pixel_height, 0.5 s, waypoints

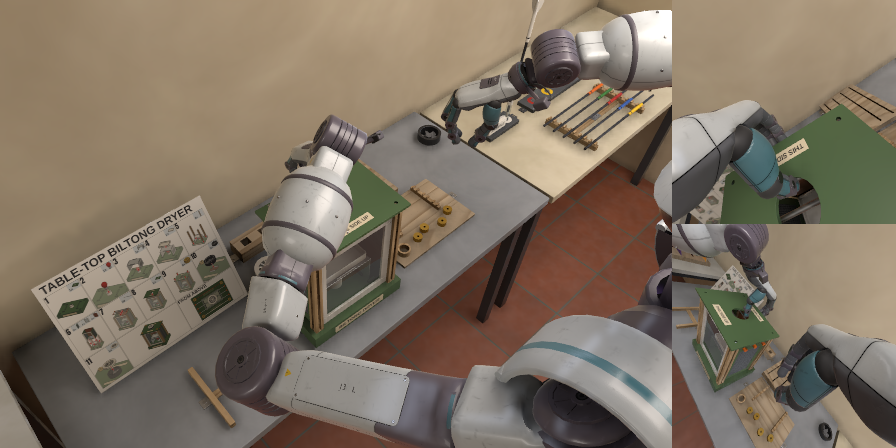R 283 831 981, -7 100 2, -94 -7 33, 16, tips 21 39 153, 29 76 154, 5 76 154. L -51 940 929, 1 100 -3, 63 -2 -78, 63, tips 21 -15 153, 30 -99 155, 6 -99 154. Base. Camera 1241, 0 75 66, 100 0 0

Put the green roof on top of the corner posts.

R465136411500500500501t500499500m500501500 L314191291500500500486t502469495i500520497m500511498 B500500500
